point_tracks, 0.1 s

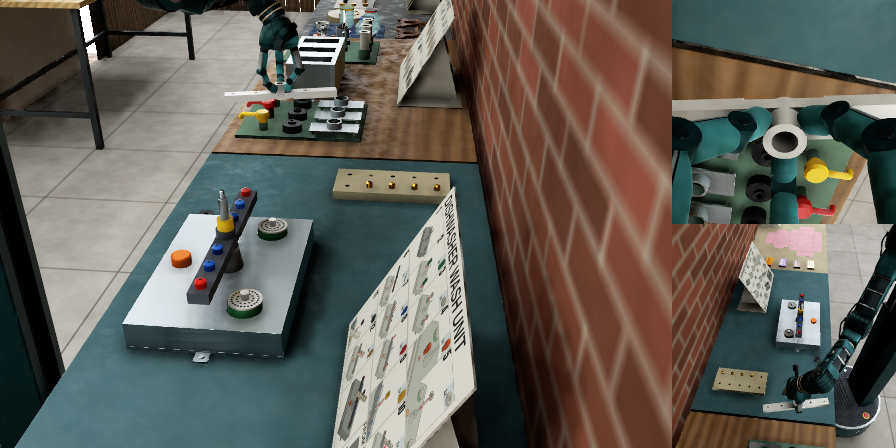R -133 -335 1660, 1 87 48, -91 -20 37, 21, tips 0 -18 151, 16 9 152, -17 10 152. Base. Camera 1504, 0 -87 -49
0: (277.5, 33.9, 1.602)
1: (287.2, 85.2, 1.653)
2: (272.4, 83.0, 1.668)
3: (0.000, -0.018, 0.151)
4: (0.016, 0.009, 0.152)
5: (-0.017, 0.010, 0.152)
base: (0.000, 0.000, 0.000)

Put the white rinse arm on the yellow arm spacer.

0: (277.7, 33.8, 1.601)
1: (287.3, 85.1, 1.652)
2: (272.6, 83.0, 1.667)
3: (0.000, 0.009, 0.135)
4: (-0.021, -0.010, 0.123)
5: (0.021, -0.010, 0.122)
base: (-0.057, -0.001, 0.049)
